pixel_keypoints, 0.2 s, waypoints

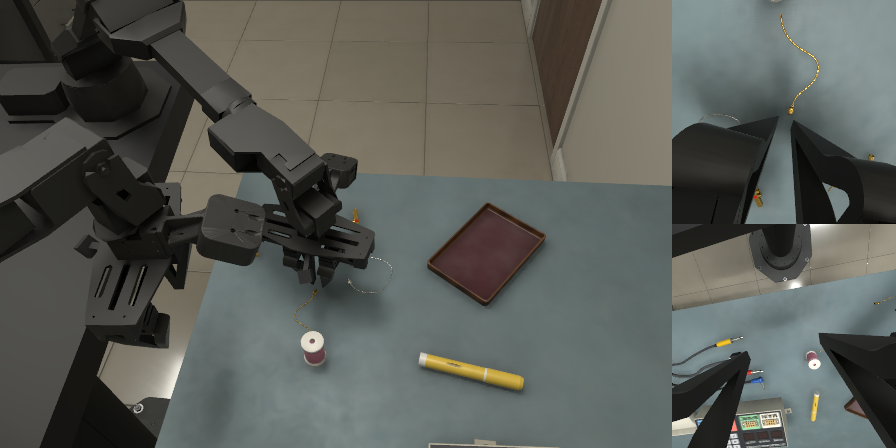R -161 85 531, 8 65 76, 4 -76 65, 66. L -23 71 735, 8 61 79, -93 -24 28, 13. Camera 633, -7 -64 -77

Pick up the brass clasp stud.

R290511500 L473502507
